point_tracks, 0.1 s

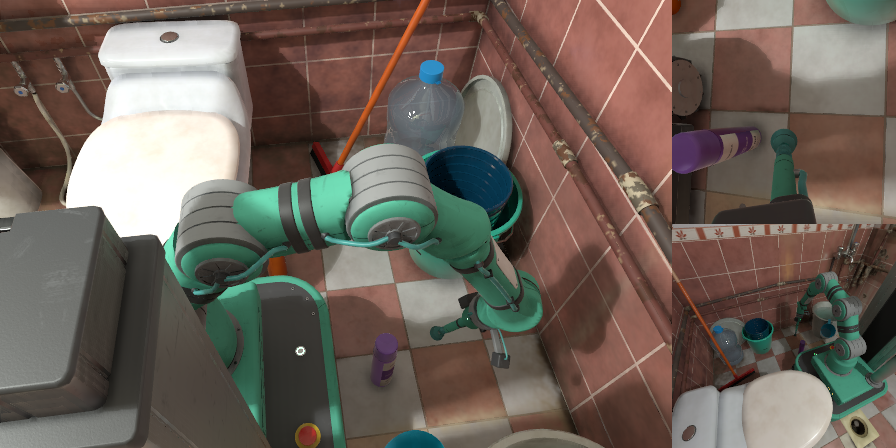R 227 246 1095, -24 38 89, 93 -17 32, 40. Camera 1220, -1 -59 -81
0: (460.6, 321.6, 0.988)
1: (424.0, 335.5, 1.085)
2: (447.1, 329.2, 1.105)

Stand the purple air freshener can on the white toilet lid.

0: (458.4, 324.5, 0.998)
1: (422.7, 337.8, 1.096)
2: (445.6, 331.3, 1.115)
